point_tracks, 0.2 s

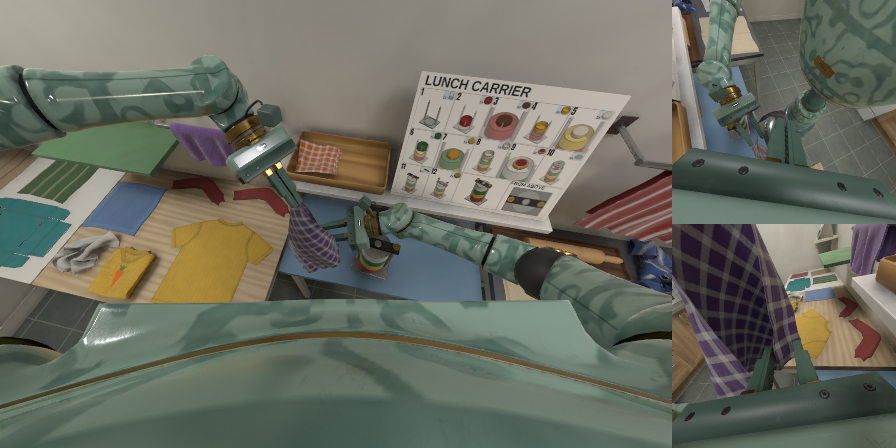R -34 25 621, -96 16 25, -2 -87 48, 26. L -80 -46 430, 51 77 37, -70 63 -35, 2. Base. Camera 909, 0 -48 -88
0: (365.5, 225.4, 0.591)
1: (322.6, 239.8, 0.610)
2: (322.7, 224.9, 0.632)
10: (252.5, 142.1, 0.385)
11: (288.7, 202.3, 0.426)
12: (297.4, 195.6, 0.433)
base: (0.000, 0.000, 0.000)

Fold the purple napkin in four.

0: (365.4, 225.5, 0.592)
1: (322.6, 239.0, 0.611)
2: (322.7, 225.8, 0.631)
10: (252.5, 142.3, 0.385)
11: (289.1, 202.2, 0.426)
12: (297.1, 196.1, 0.433)
